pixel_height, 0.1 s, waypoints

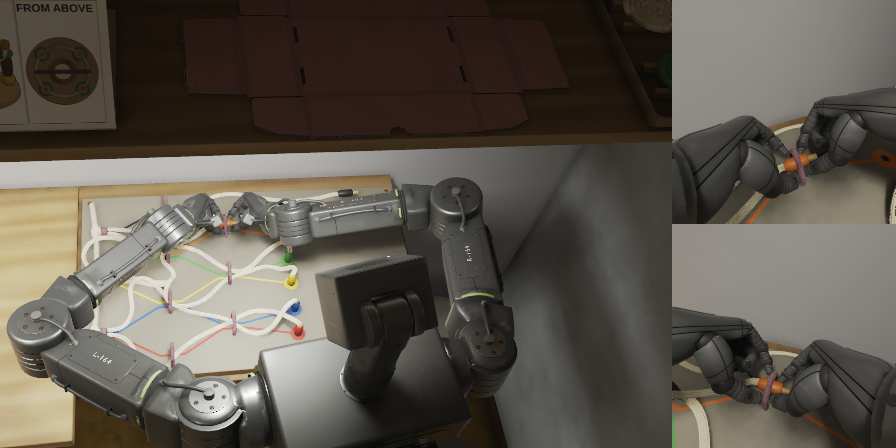R -21 1363 913, -57 82 -6, -10 0 99, 5, tips 11 26 104, 13 50 106, 5 37 58, -8 34 52, -18 34 47. L -45 1360 909, 53 84 11, 20 1 -98, 15, tips 12 -20 104, 13 -59 105, 6 -36 60, -8 -34 53, -18 -33 48. Base. Camera 1385, 12 82 56, 99 -14 0

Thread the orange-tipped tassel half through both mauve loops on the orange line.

R230221022500500500495t501503500i501495498m500500500r500499501l500500500 L218221025t501500500i500502500m499499502r500500501l500500501 B500500500
